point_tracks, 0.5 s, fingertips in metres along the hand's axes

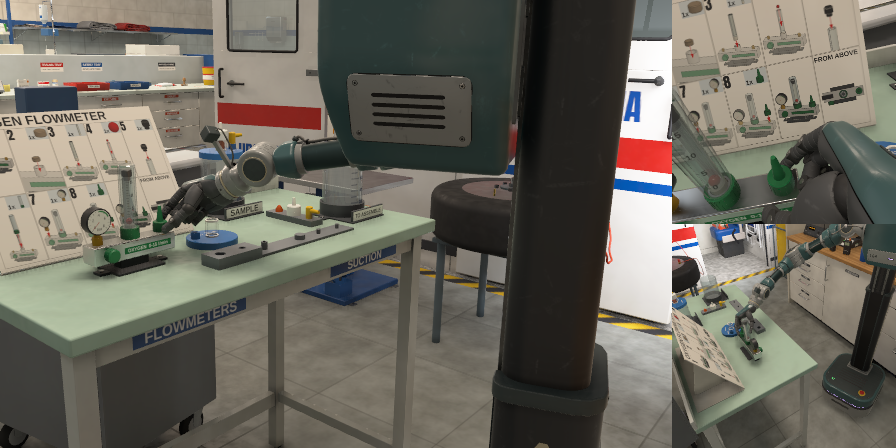R -322 0 1271, -66 73 -16, -46 -23 86, 22, tips 16 25 124, 16 79 126, 6 44 74, -10 40 66, -21 39 59. Base. Camera 395, 2 -97 -25
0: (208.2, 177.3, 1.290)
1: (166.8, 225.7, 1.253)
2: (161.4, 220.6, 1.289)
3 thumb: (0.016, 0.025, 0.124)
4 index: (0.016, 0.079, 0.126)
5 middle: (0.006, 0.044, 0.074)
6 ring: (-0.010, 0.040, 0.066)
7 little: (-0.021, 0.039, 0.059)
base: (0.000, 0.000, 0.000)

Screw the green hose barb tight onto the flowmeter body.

0: (199.2, 175.4, 1.309)
1: (157.7, 222.7, 1.275)
2: (153.4, 218.4, 1.306)
3 thumb: (0.015, 0.024, 0.124)
4 index: (0.015, 0.069, 0.125)
5 middle: (0.006, 0.043, 0.074)
7 little: (-0.022, 0.039, 0.060)
base: (-0.001, -0.001, -0.010)
